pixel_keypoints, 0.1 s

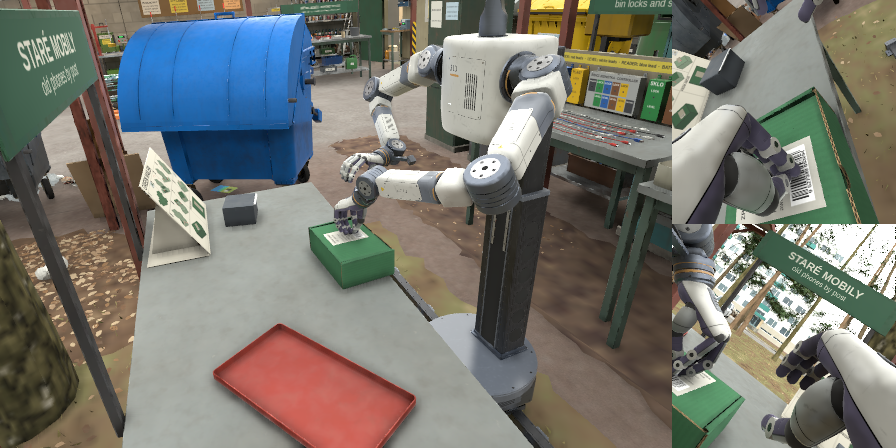R 59 -131 1428, -51 84 -17, -51 -46 -73, 42, tips 14 18 124, 21 75 126, 4 75 125, -12 75 121, -28 78 109. L 54 16 1319, 2 87 50, 56 40 -72, 0, tips 10 -43 119, 21 -45 124, 4 -50 124, -12 -51 122, -27 -53 109. Base. Camera 1499, -6 -89 -45

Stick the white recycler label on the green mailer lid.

R536393500522446503512429498t500500500i500500500m500500500r500500500l500500500 L511456497513513497509509497t500500500i501496501m500500500l500500500 B500500500
